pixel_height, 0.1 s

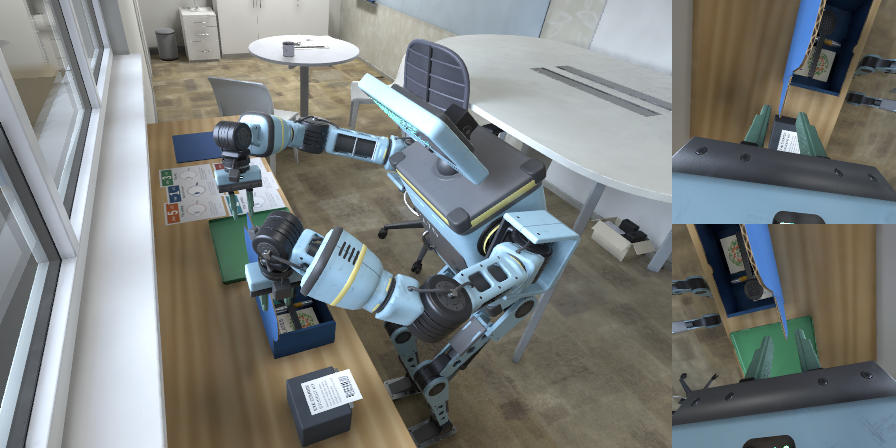R -218 649 924, 8 98 -19, -93 0 -36, 31. L -95 649 609, -8 98 20, 93 0 37, 36. Base. Camera 899, 3 59 81, 100 -5 0

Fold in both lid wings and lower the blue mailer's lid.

R243215241 L275303243500501500496 B500500500
